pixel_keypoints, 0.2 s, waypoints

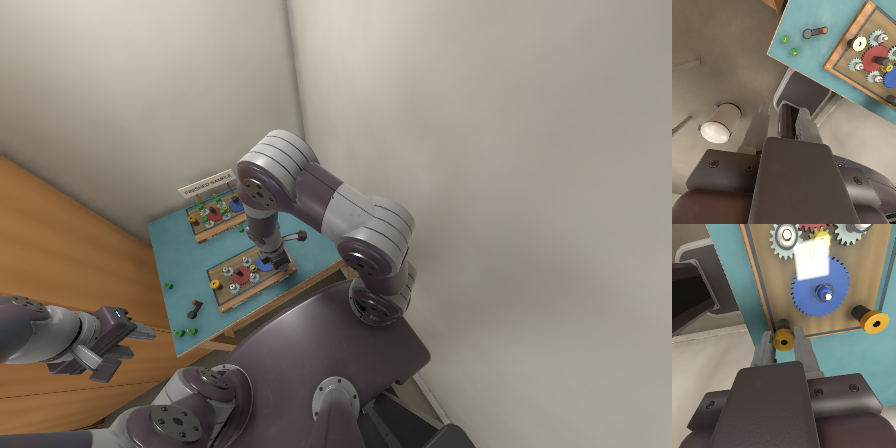R -179 130 742, 0 52 85, -53 -72 45, 27. L -410 244 461, 0 52 85, 65 -64 40, 36. Base. Camera 770, 0 -53 -85

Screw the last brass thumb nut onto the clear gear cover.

R437534506446561513445554497 L245667500 B500500500
